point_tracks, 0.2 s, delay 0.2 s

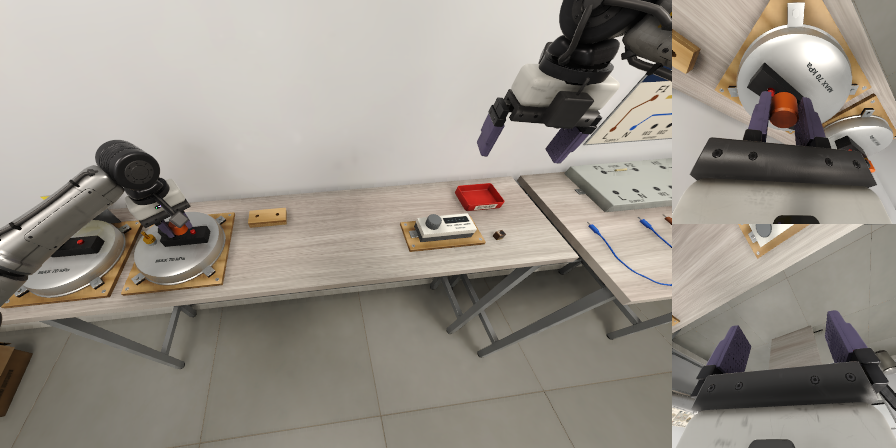R 284 -119 383, 0 62 78, 99 13 -10, 94. L -374 2 587, 1 63 78, -77 50 -40, 31. Base. Camera 592, 0 -62 -78
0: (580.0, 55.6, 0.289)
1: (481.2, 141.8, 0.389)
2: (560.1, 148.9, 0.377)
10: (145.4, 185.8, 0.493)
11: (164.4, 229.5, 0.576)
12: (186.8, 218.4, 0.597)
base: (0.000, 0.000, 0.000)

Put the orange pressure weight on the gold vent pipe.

0: (579.7, 55.6, 0.290)
1: (481.1, 141.8, 0.389)
2: (559.9, 149.0, 0.377)
10: (90.7, 172.6, 0.474)
11: (121.6, 220.9, 0.555)
12: (139.9, 207.3, 0.580)
